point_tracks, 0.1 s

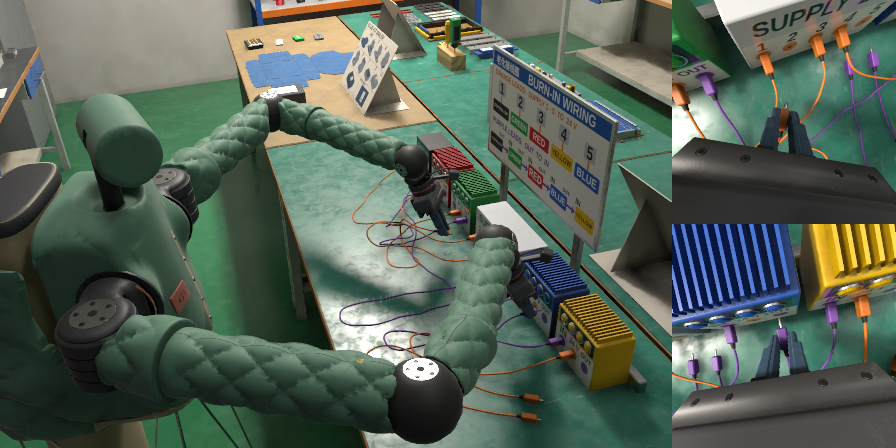R 423 189 1449, 47 69 54, 23 50 -84, 13. L 286 13 1744, 46 82 34, -34 51 -79, 13. Camera 1024, -7 -85 -52
0: (508.8, 273.0, 1.384)
1: (523.2, 304.1, 1.462)
2: (530.3, 313.1, 1.435)
10: (424.2, 189.9, 1.704)
11: (441.4, 231.1, 1.731)
12: (444.0, 224.7, 1.757)

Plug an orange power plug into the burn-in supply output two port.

0: (508.9, 273.1, 1.384)
1: (524.6, 305.8, 1.457)
2: (528.9, 311.3, 1.440)
10: (431.3, 193.4, 1.686)
11: (450.2, 232.0, 1.725)
12: (450.3, 228.0, 1.742)
